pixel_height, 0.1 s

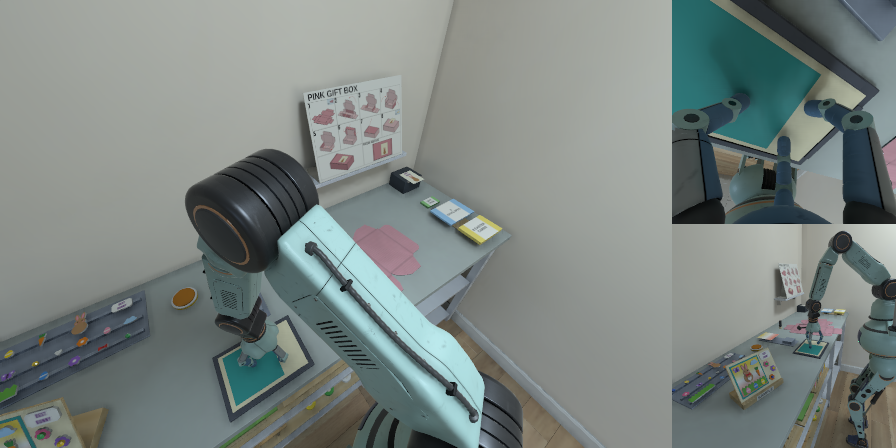R -184 741 268, 7 100 4, 83 -9 54, 63, tips 0 -51 146, 30 17 146, -29 17 147. Base. Camera 769, 0 68 73, 100 0 0

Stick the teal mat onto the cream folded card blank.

R270351027500500500518t500488499i505503500m494504500 B500500500
